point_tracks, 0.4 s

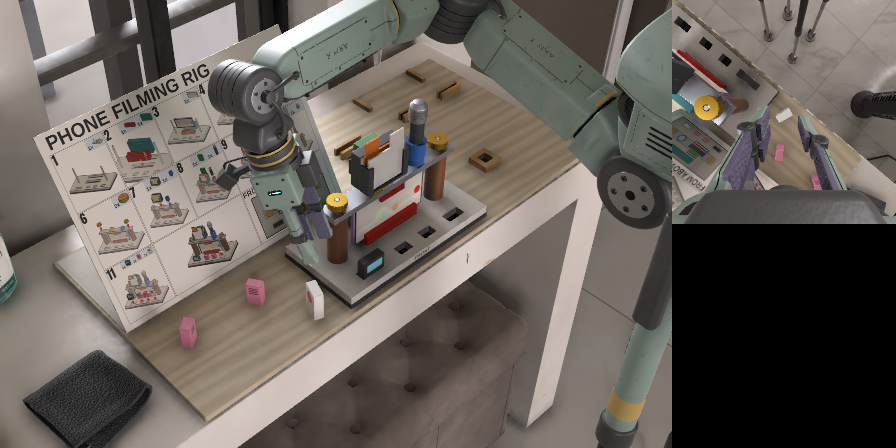R -34 21 1283, 30 73 62, -13 67 -73, 36. Base. Camera 1039, 0 -74 -68
0: (280.0, 170.8, 1.209)
1: (312.6, 224.8, 1.304)
2: (306.3, 253.3, 1.263)
base: (0.000, 0.000, 0.000)

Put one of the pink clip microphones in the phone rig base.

0: (268.1, 164.4, 1.232)
1: (304.7, 229.9, 1.309)
2: (277.0, 251.8, 1.277)
